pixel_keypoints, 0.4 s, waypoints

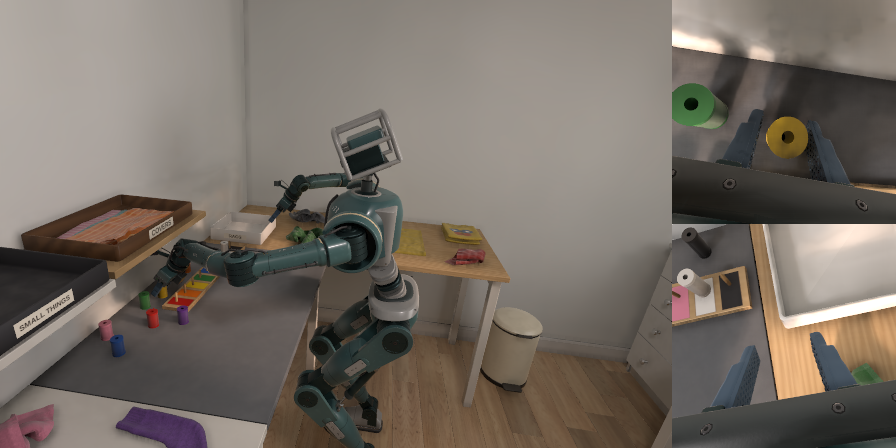R -283 -30 1710, -63 70 34, 13 -34 93, 52. L -606 224 1302, -61 69 40, 22 -33 92, 42. Base. Camera 732, 6 -93 -35

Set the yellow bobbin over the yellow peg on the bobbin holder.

L339564502329591502318604502 B500500500
